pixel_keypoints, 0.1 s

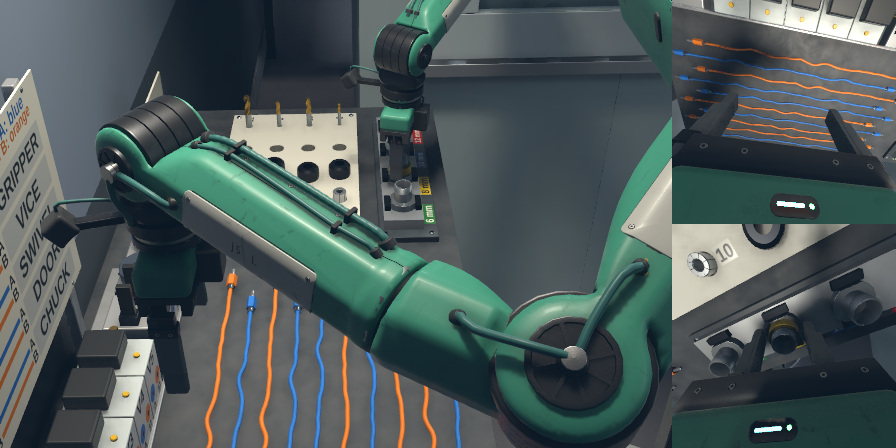R 108 -101 1433, 2 81 58, 26 -57 78, 48. L -144 107 812, 3 81 59, 1 -59 81, 110. Base. Camera 1676, -2 -81 -59

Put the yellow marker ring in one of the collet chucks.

R564316500558426499566394501 L334515500 B500500500
